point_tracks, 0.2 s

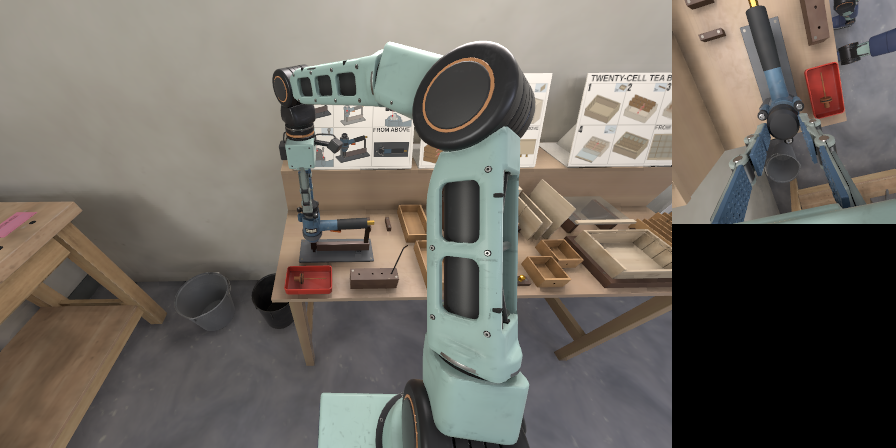R -77 -68 666, 1 72 69, 2 69 -72, 43. Base. Camera 1471, 0 -72 -70
0: (302.6, 159.0, 0.583)
1: (307.8, 191.6, 0.689)
2: (306.4, 205.7, 0.643)
base: (0.000, 0.000, 0.000)

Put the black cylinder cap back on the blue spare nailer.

0: (302.7, 161.3, 0.587)
1: (307.7, 194.3, 0.689)
2: (306.6, 206.3, 0.650)
